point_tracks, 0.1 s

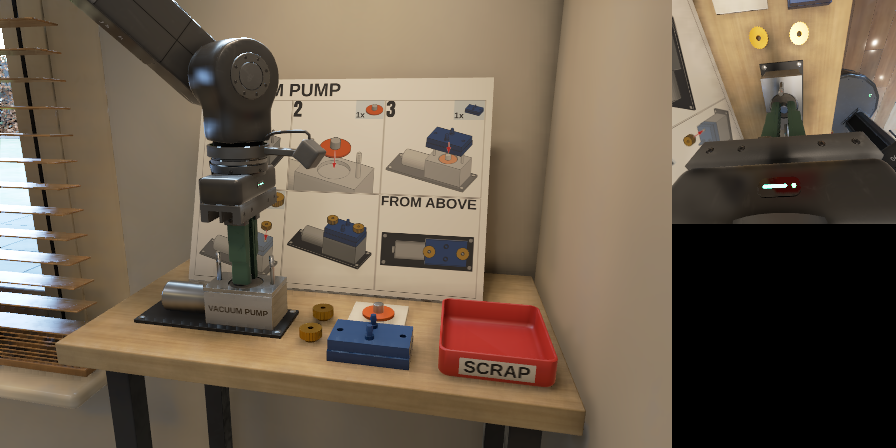R -109 56 597, 0 97 26, -23 25 -94, 10. Camera 273, 0 -97 -26
0: (238.9, 170.5, 0.566)
1: (248.9, 265.8, 0.611)
2: (239.0, 274.3, 0.583)

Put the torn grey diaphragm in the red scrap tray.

0: (237.9, 156.1, 0.562)
1: (246.6, 254.4, 0.602)
2: (239.9, 259.7, 0.584)
